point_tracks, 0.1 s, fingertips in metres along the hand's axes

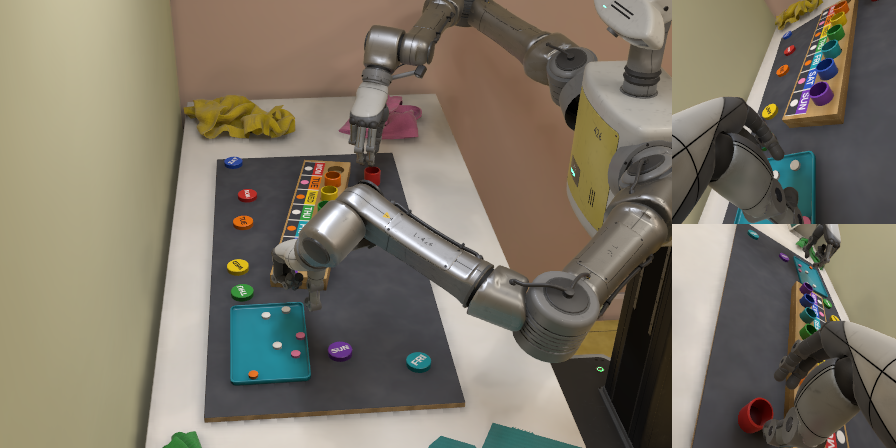R 77 -152 1952, -1 84 54, -37 50 -79, 43, tips 14 21 134, 26 80 136, 7 81 136, -11 43 71. L -58 122 1542, -4 81 58, 52 51 -68, 20, tips 16 -25 122, 17 -76 124, 7 -47 80, -11 -43 71. Base. Camera 1015, 0 -84 -54
0: (372.4, 101.2, 1.887)
1: (375.5, 145.9, 1.976)
2: (365.6, 158.7, 1.927)
3 thumb: (0.014, 0.021, 0.134)
4 index: (0.026, 0.080, 0.136)
5 middle: (0.007, 0.081, 0.136)
6 ring: (-0.011, 0.043, 0.071)
10: (301.9, 238.4, 1.472)
11: (306.8, 301.6, 1.529)
12: (295.1, 288.3, 1.556)
13 thumb: (0.016, -0.025, 0.122)
14 index: (0.017, -0.076, 0.124)
15 middle: (0.007, -0.047, 0.080)
16 ring: (-0.011, -0.043, 0.071)
base: (0.000, 0.000, 0.000)

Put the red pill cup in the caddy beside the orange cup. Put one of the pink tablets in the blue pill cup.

0: (372.8, 101.5, 1.889)
1: (376.3, 146.0, 1.979)
2: (366.8, 159.0, 1.929)
10: (296.8, 262.9, 1.437)
11: (301.2, 327.2, 1.492)
12: (291.9, 312.5, 1.521)
14 index: (0.018, -0.076, 0.124)
